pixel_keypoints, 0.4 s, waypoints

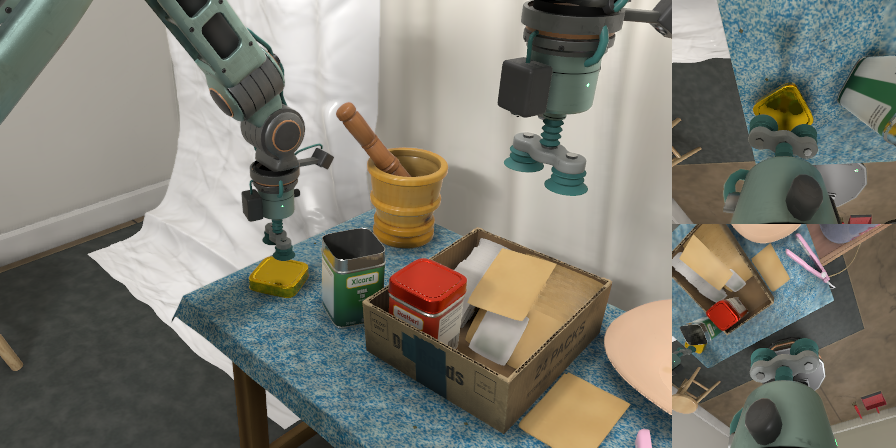R 170 -40 532, 0 87 49, 47 44 -77, 40. L -86 35 977, 0 87 49, 42 45 -79, 40. Camera 571, 0 -87 -49

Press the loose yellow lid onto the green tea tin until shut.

R731202500680406500733447500 L439462520449581519435551518
